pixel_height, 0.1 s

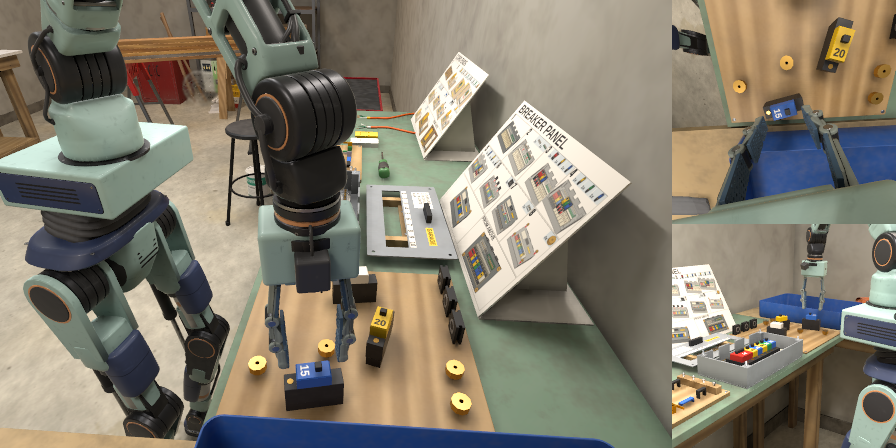R -24 376 329, 1 100 0, 99 -1 15, 58. Base. Camera 486, 1 53 85, 100 -1 0

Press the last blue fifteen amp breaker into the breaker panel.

R313358086500500500500 B500500500
